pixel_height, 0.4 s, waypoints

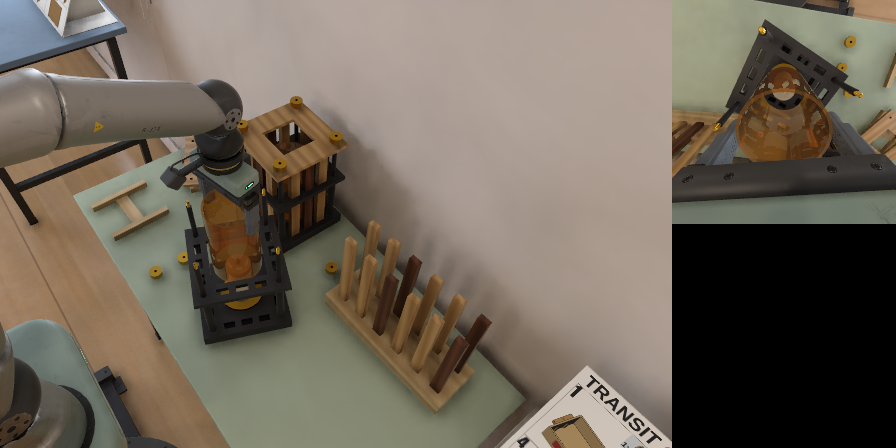R -139 687 567, 0 100 0, -78 0 63, 95. Base. Camera 985, 5 78 62, 100 -6 0

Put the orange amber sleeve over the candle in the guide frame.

R233234231500500500495 B500500500
